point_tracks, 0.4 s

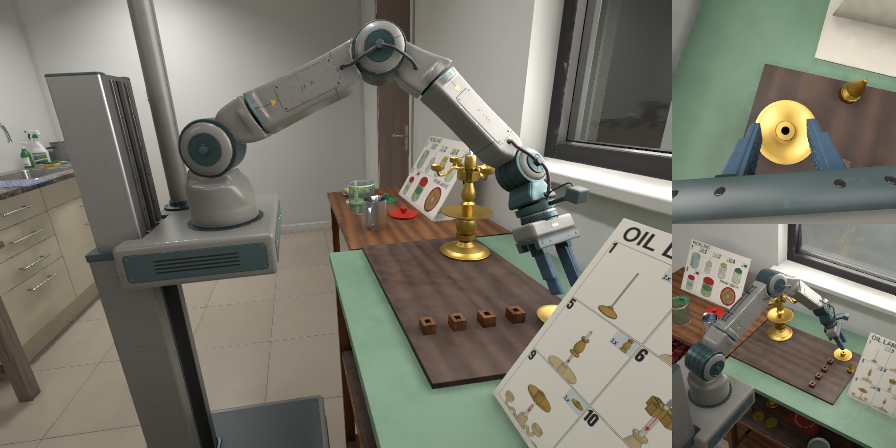R 416 108 629, 27 94 -18, -90 18 -39, 45. Base. Camera 422, -6 -94 -32
0: (539.5, 220.3, 0.651)
1: (575.9, 278.4, 0.642)
2: (552.9, 287.5, 0.617)
base: (0.000, 0.000, 0.000)

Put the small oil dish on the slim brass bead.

0: (541.6, 229.1, 0.650)
1: (578.4, 287.3, 0.641)
2: (555.3, 296.9, 0.615)
